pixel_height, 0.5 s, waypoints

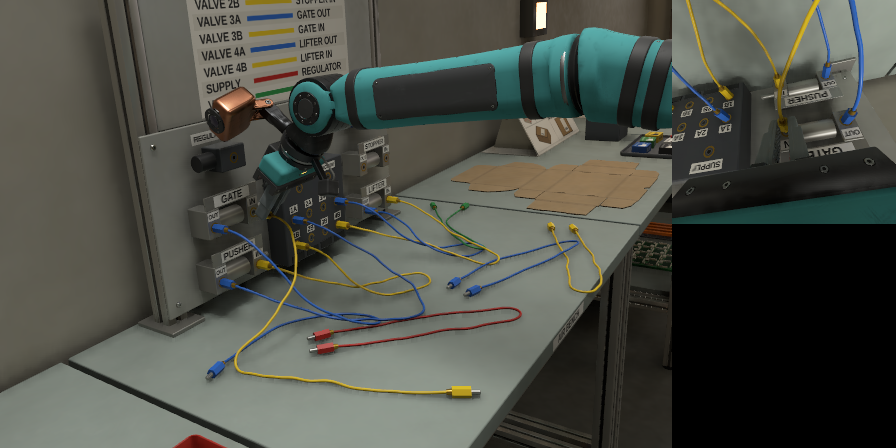R -137 304 1026, -50 79 35, -57 0 -82, 12. Camera 472, -2 31 95, 100 7 0

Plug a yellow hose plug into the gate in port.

R258207169500500500488
